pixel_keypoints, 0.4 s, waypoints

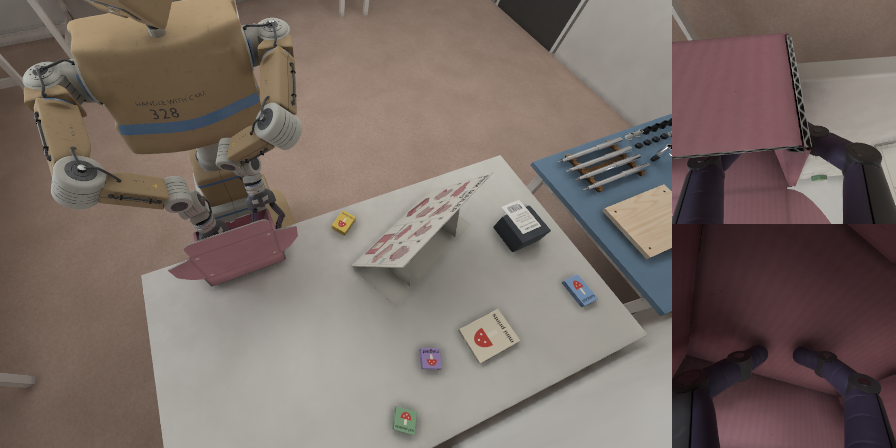R -340 107 1083, 29 68 67, 64 -66 39, 21, tips 0 -22 142, 0 16 142. L -212 21 1106, 25 85 46, 92 -36 15, 18, tips 0 15 145, 0 -20 146. Base. Camera 1023, 2 -48 -88

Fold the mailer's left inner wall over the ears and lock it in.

R378512506386563497408531516t500470505i500530504 L427460502440506500434509501t500485493i500525490 B500500500
